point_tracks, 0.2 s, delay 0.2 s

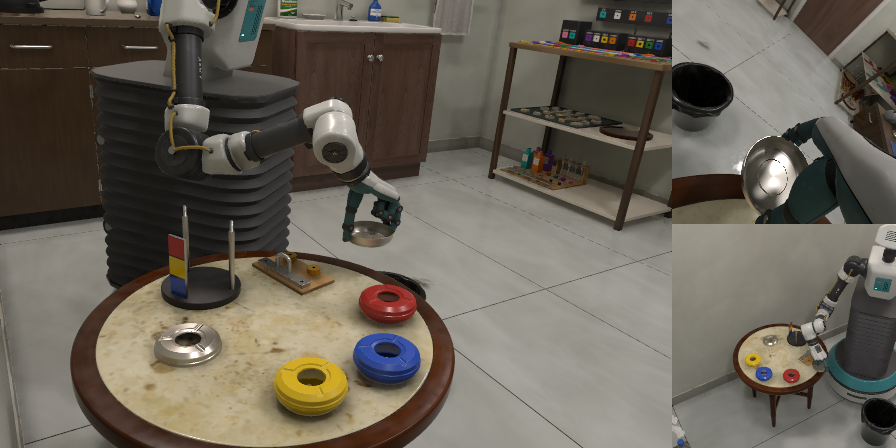R 64 11 1139, -5 92 39, 81 -19 55, 91, tips 15 -5 124, 24 101 126, 6 100 126, -10 43 56, -22 42 51. Base. Camera 1030, 6 -92 -38
0: (372.5, 170.2, 1.092)
1: (344.9, 234.4, 1.108)
2: (389.2, 223.5, 1.170)
3: (0.015, -0.005, 0.124)
4: (0.024, 0.101, 0.126)
5: (0.006, 0.100, 0.126)
6: (-0.010, 0.043, 0.056)
7: (-0.022, 0.042, 0.051)
base: (0.000, 0.000, 0.000)

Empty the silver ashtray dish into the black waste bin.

0: (361.4, 179.7, 1.059)
1: (336.5, 244.9, 1.079)
2: (376.2, 234.5, 1.133)
3: (0.016, 0.019, 0.126)
4: (0.022, 0.087, 0.128)
5: (0.007, 0.091, 0.126)
7: (-0.021, 0.041, 0.052)
